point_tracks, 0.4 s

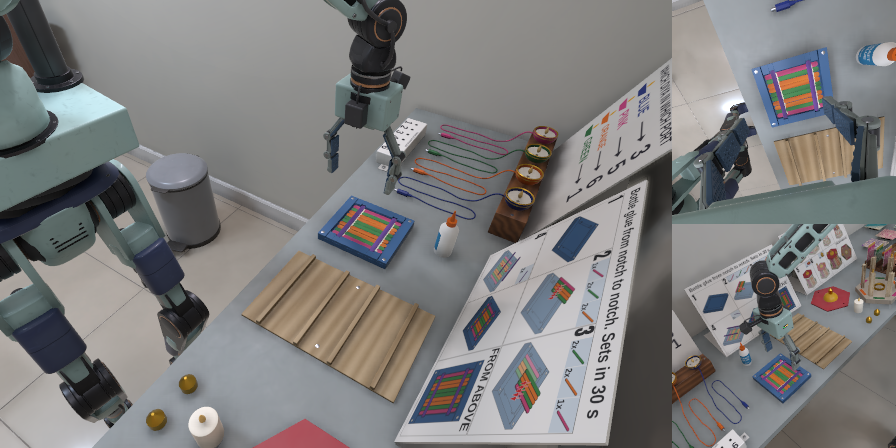R 47 -93 771, -4 72 69, 86 38 -35, 110. Base. Camera 606, 3 -72 -69
0: (365.3, 117.5, 0.688)
1: (330.5, 163.2, 0.794)
2: (390.6, 186.0, 0.749)
base: (0.000, 0.000, 0.000)

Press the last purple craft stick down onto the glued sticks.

0: (362.2, 133.2, 0.701)
1: (336.9, 179.4, 0.800)
2: (377.7, 195.5, 0.769)
